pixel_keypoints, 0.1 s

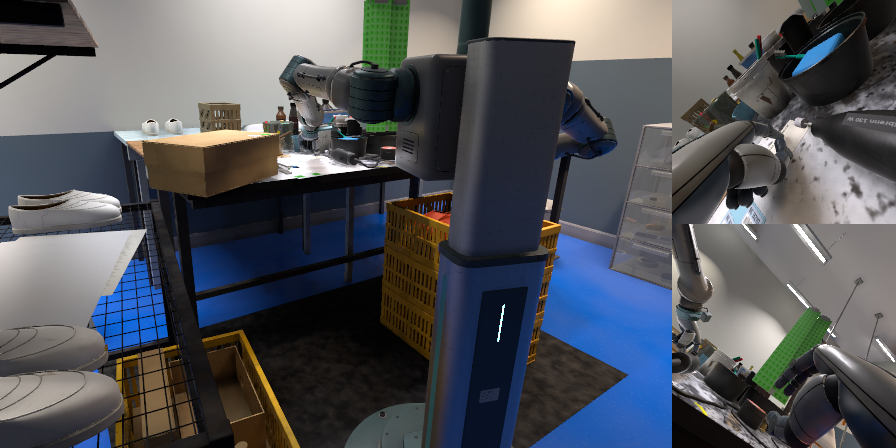R 276 -260 1420, -38 18 90, -20 -97 11, 28, tips 14 26 122, 24 69 123, 6 69 123, -9 31 79, -19 32 70. L -89 -247 1605, -4 90 44, 10 44 -89, 0, tips 33 -78 95, 29 -110 116, 6 -29 74, -8 -26 69, -19 -28 64. Camera 1083, 1 -95 -32

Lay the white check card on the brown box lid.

R601365500581396500578372500t500500500i500500500m500500500r500500500l501500500 L477358502t500499500i500500500m500501500r500500499l501499501
